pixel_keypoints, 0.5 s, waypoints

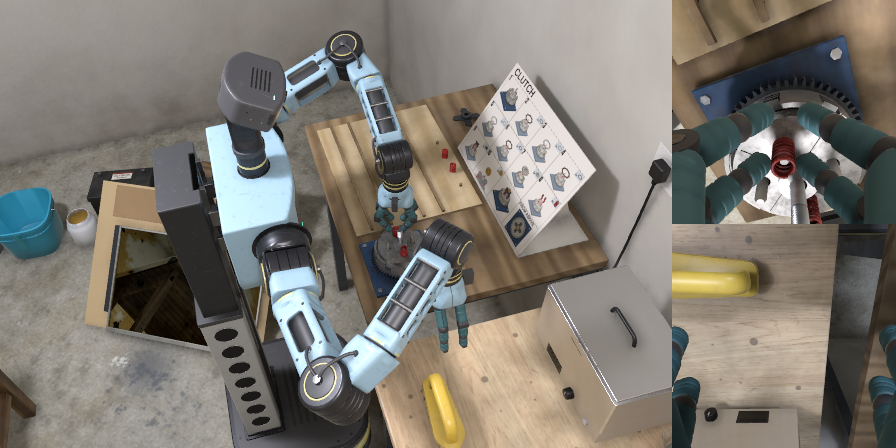R 204 174 1257, 8 64 76, -23 -73 64, 112, tips 19 -66 131, 19 66 131, -19 66 131, -19 -66 131. L 149 -5 1607, 8 65 76, 99 3 -14, 13, tips 18 16 130, 19 -14 130, -19 -16 130, -19 16 130. Base. Camera 1335, -8 -65 -76

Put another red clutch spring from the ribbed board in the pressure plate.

R607580500616676500593593500t500500500i500500500m500500500r500500500 L559442500570493499550491500t500507501i500491501m500494501r500506501 B501500500
